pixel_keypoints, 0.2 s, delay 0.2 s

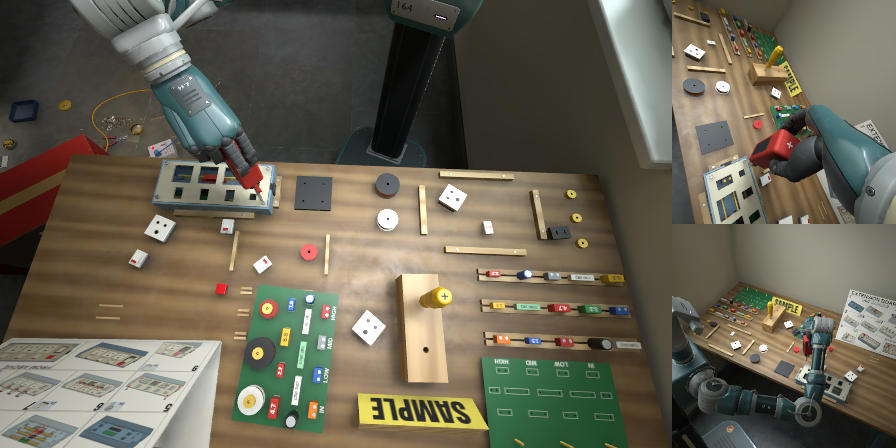R -158 -113 486, 0 34 94, 62 73 -27, 38, tips 15 18 125, 24 71 126, 6 71 125, -10 43 56, -22 42 51. Base. Camera 667, 1 -33 -95

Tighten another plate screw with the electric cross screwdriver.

R371309496392379493409405502t500510498i500495499m501495498r500500500l501500500 B500500500
